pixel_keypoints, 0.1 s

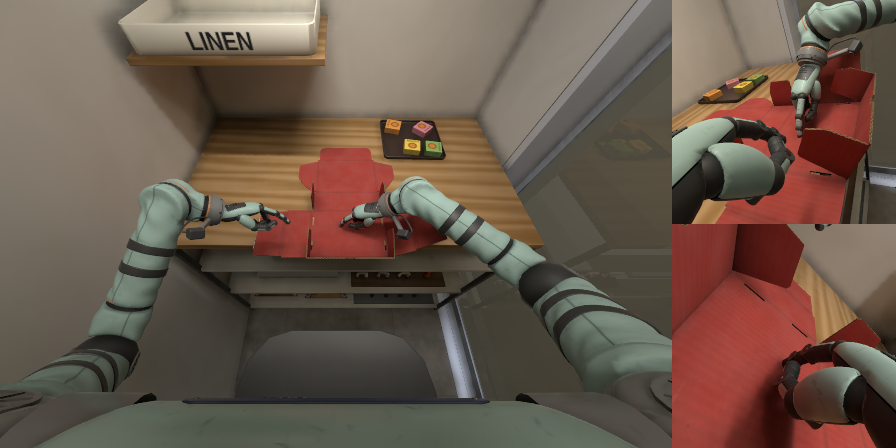R 68 10 666, -9 52 85, -95 -29 7, 0, tips 27 66 79, 24 92 102, 5 34 53. L -161 24 549, 42 71 57, -71 65 -27, 0, tips 28 -66 79, 24 -92 102, 4 -34 54. Base. Head 0 52. Camera 1389, 0 -54 -84

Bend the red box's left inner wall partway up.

R530470514527508511520505512t500500501i498482504m500500500 L384473509421530504426520505t500500501i500499500m500500500 B500500500
